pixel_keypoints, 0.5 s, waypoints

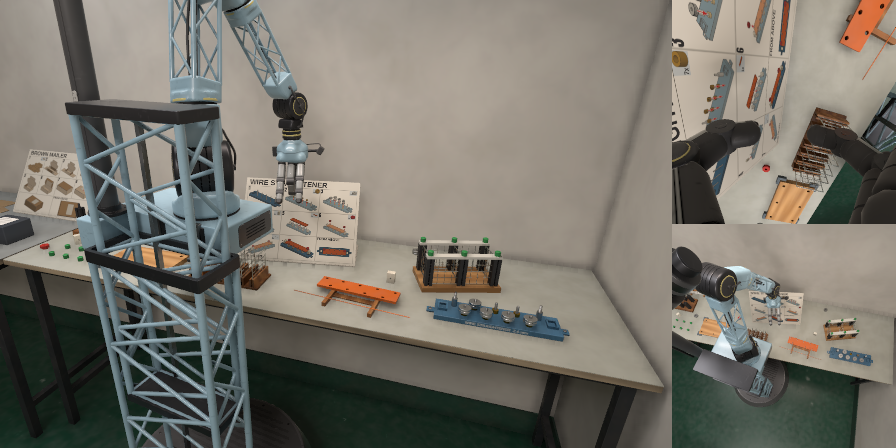R -137 -107 1355, 2 93 36, -5 36 -93, 48, tips 0 -37 157, 30 125 157, 0 35 160, -30 123 159. Base. Camera 653, 2 -93 -36

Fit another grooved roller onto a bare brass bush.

R401391534404438536409447535t500500500i500499501m500500500r500502498 B500500500
